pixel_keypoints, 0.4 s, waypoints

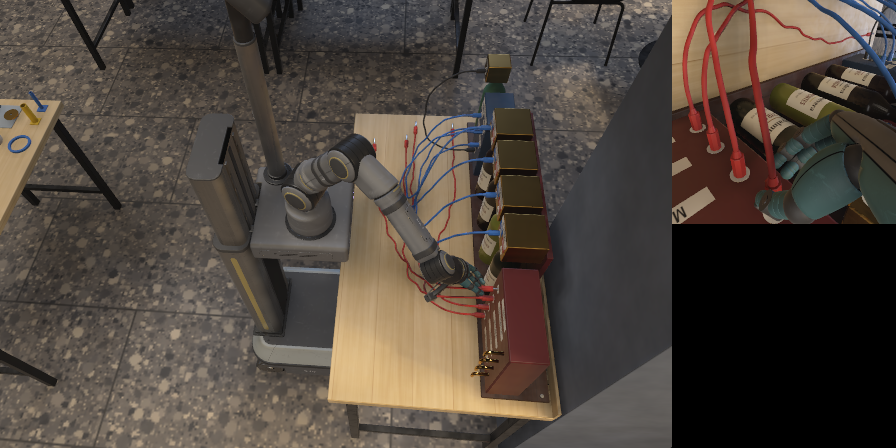R 367 162 1323, 72 61 32, 10 -55 83, 22, tips 13 22 104, 18 56 106, 4 56 105. Base. Camera 1476, -5 -52 -85

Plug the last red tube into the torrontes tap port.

R601561511640603497637584502t500499500i500500500m500500500 B500500500
